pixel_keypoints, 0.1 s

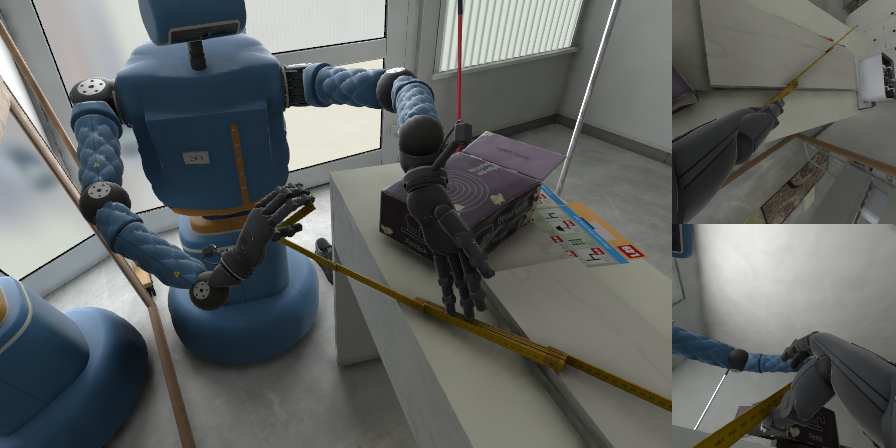R -75 -27 830, 79 -33 52, 13 -73 -67, 77, tips 15 -1 123, 28 93 125, 6 92 125, -17 96 121. L 127 67 577, -43 68 -59, -64 -69 -33, 27, tips 58 -103 74, 33 -140 100, 6 -152 101, -22 -143 98. Camera 1264, -2 -82 -57

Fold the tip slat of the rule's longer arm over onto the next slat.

R407513499460505498464455501t501501500i500500500m500500500r500498501 L617487504583557503604594506t500500500i501498497m500500500r500496495
